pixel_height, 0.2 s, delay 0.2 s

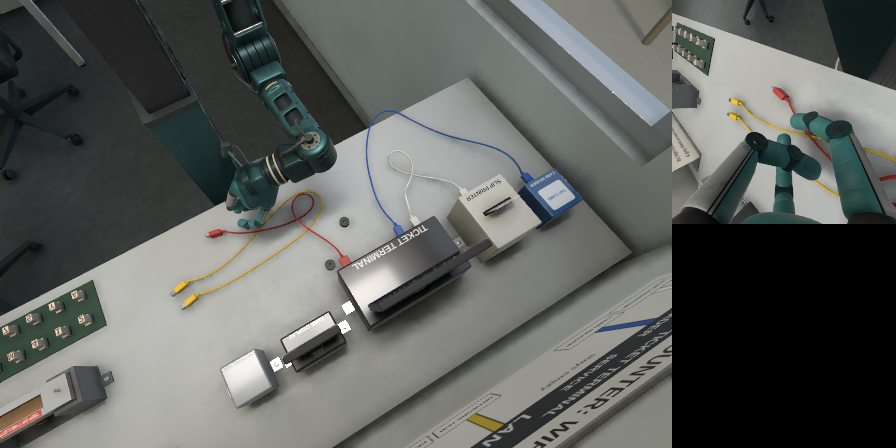R -250 715 312, -58 79 -20, 74 61 28, 27, tips 0 29 107, 15 9 152, -16 9 152. Base. Camera 798, -4 93 37, 100 5 0

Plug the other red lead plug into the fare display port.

R229219059499503500499t500500500i500500499m500500500 B500500500
